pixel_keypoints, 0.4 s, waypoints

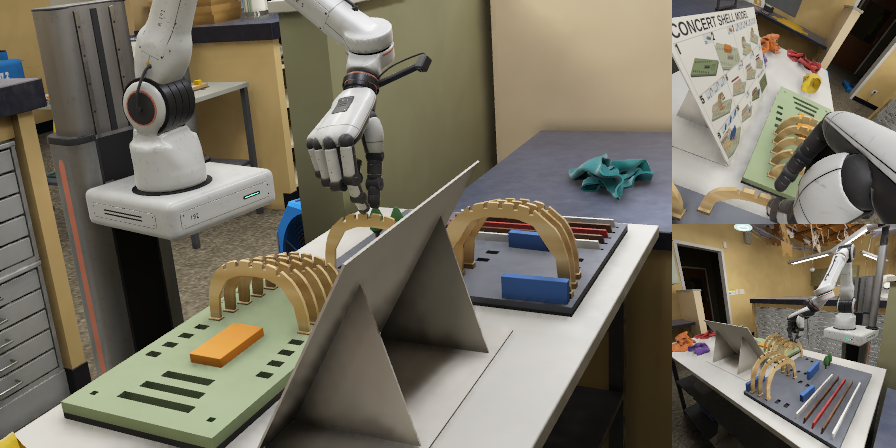R 54 -41 1456, 22 96 17, -59 27 -76, 0, tips 21 51 176, 23 82 178, 9 61 106, -14 57 94, -31 55 85. Base. Camera 575, -10 -95 -31

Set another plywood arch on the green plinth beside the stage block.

R515378505533478504527482504t500500500i500500500m500500500r500500500l500500500 B500500500
